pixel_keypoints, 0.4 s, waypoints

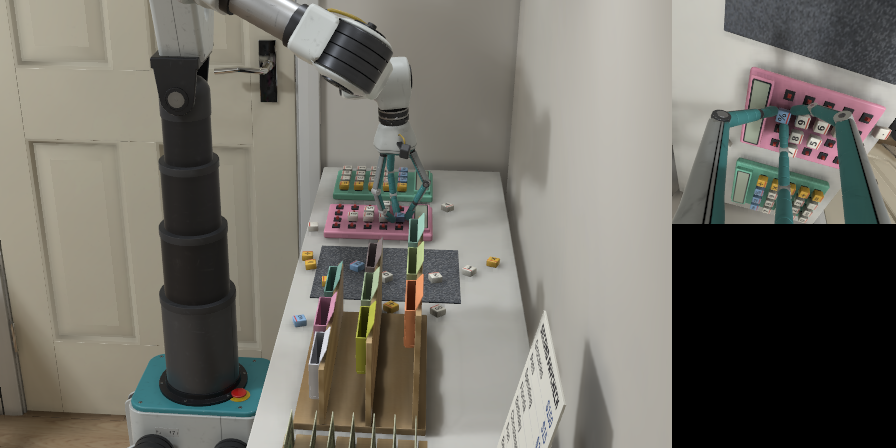R 129 -20 2025, 8 90 44, -94 -8 32, 22, tips 0 -17 199, 16 9 200, -15 9 199. Base. Camera 853, 0 -91 -41

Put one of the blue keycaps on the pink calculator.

R559405500572486500550484501t500497500i502501500m497501500 B500500500
